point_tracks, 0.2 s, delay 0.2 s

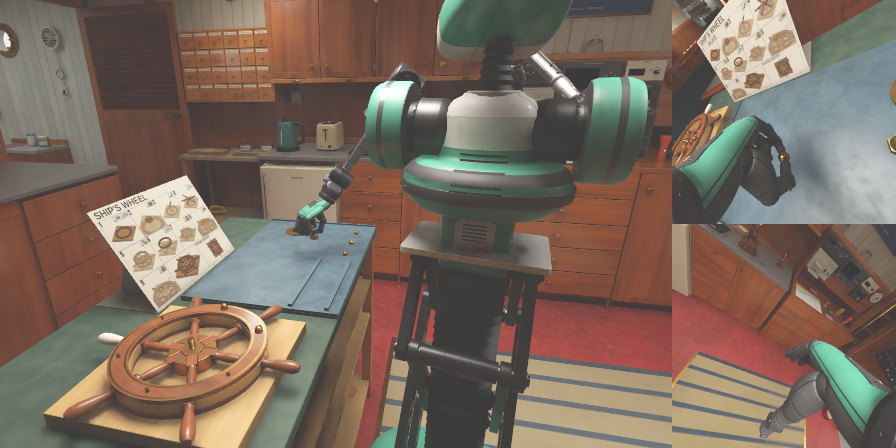R 551 -388 1314, 1 94 33, 43 -31 85, 96, tips 15 -12 123, 21 106 124, 4 106 125, -13 107 122, -28 104 102. L -85 42 1312, 2 94 34, 96 -11 26, 4, tips 18 -33 106, 18 -59 108, 7 -45 63, -10 -42 56, -22 -42 51. Base. Camera 558, -2 -94 -34
0: (506.7, 66.4, 1.274)
1: (500.7, 106.4, 1.265)
2: (503.1, 104.4, 1.363)
3: (0.015, -0.012, 0.123)
4: (0.021, 0.106, 0.124)
5: (0.004, 0.106, 0.125)
6: (-0.013, 0.107, 0.122)
7: (-0.028, 0.104, 0.102)
10: (307.8, 200.7, 1.271)
11: (312.8, 235.2, 1.315)
12: (305.8, 236.1, 1.309)
13: (0.018, -0.033, 0.106)
14: (0.018, -0.059, 0.108)
15: (0.007, -0.045, 0.063)
16: (-0.010, -0.042, 0.056)
17: (-0.022, -0.042, 0.051)
base: (0.000, 0.000, 0.000)

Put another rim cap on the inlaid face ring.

0: (506.6, 66.3, 1.274)
1: (500.6, 106.4, 1.265)
2: (503.0, 104.4, 1.363)
10: (283.7, 208.9, 1.175)
11: (288.7, 245.7, 1.220)
12: (282.7, 247.1, 1.211)
13: (0.018, -0.039, 0.104)
14: (0.019, -0.052, 0.104)
15: (0.007, -0.045, 0.062)
16: (-0.010, -0.043, 0.056)
17: (-0.021, -0.041, 0.052)
